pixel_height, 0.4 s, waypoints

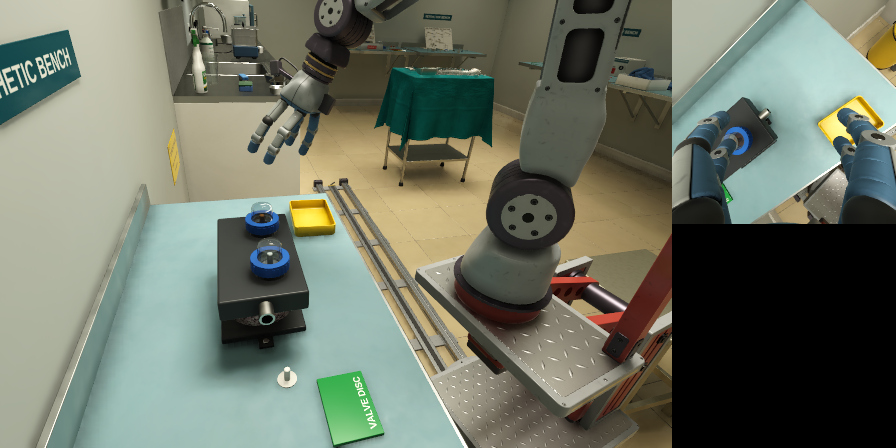R -94 249 705, -43 90 -2, 37 19 91, 121, tips 18 -68 147, 18 68 147, -18 68 147, -18 -68 147. Base. Camera 490, 3 51 86, 100 -6 0

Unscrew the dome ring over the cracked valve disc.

R268162240495517480473t500512500i500483500m500483500r500517500 B500500500
